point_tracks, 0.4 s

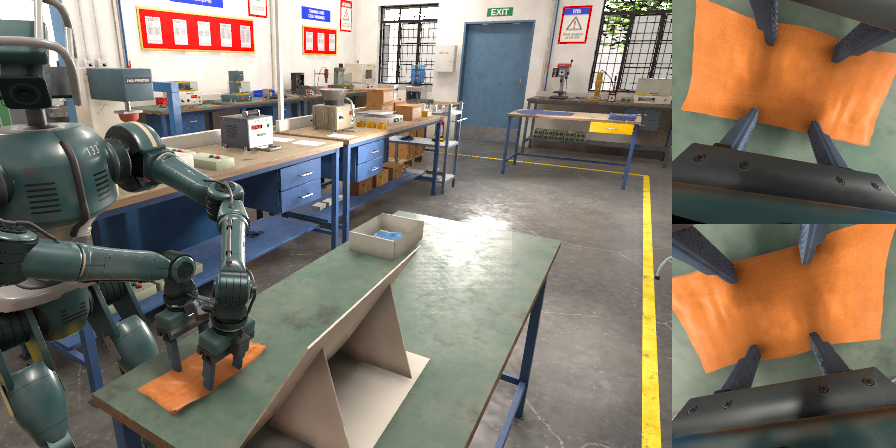R -313 286 997, 7 95 29, -53 28 -80, 70. L -231 305 944, -18 89 43, 54 -27 80, 70. Base. Camera 621, 1 -94 -33
0: (181.7, 305.0, 0.962)
1: (206.3, 344.7, 1.033)
2: (173.9, 365.8, 0.961)
10: (227.4, 325.3, 0.893)
11: (238.0, 360.3, 0.980)
12: (205.8, 383.6, 0.908)
base: (0.000, 0.000, 0.000)

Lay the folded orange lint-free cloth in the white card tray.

0: (181.8, 306.3, 0.963)
1: (205.4, 346.5, 1.031)
2: (175.2, 366.3, 0.964)
10: (227.5, 326.8, 0.894)
11: (236.9, 362.4, 0.978)
12: (207.2, 384.0, 0.912)
